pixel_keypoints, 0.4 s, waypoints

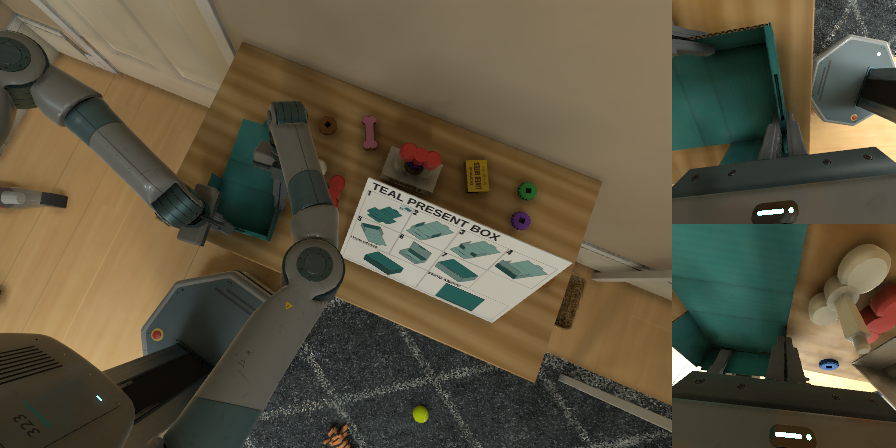R -143 -54 993, -17 62 76, 95 30 -3, 2. L -298 0 993, 1 14 99, -29 95 -13, 9. Base. Camera 1009, -1 -15 -99

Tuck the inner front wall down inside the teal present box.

R447417502442466502447469503 L370490515384506513387494512 B500500500
